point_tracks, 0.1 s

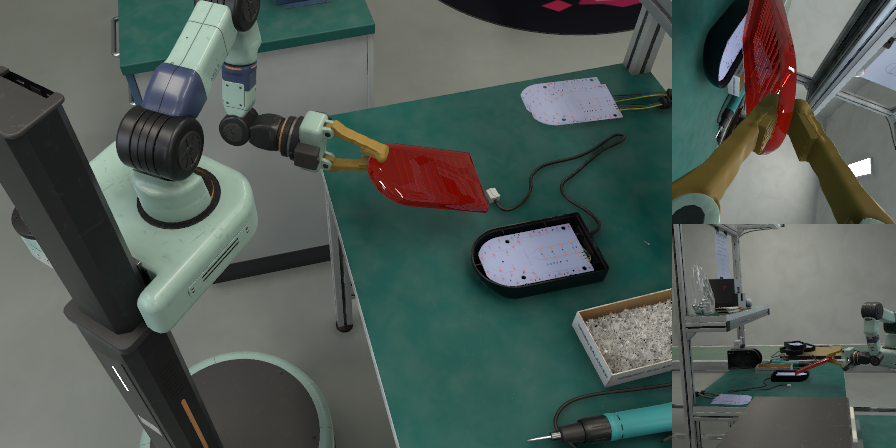R 65 -101 1057, 96 24 -14, 6 -67 -74, 3. Camera 908, -4 -63 -78
0: (302.3, 138.9, 1.074)
1: (377.0, 162.3, 1.066)
2: (378.6, 151.0, 1.048)

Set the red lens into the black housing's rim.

0: (331.5, 155.5, 1.051)
1: (408.5, 178.1, 1.040)
2: (410.3, 168.0, 1.026)
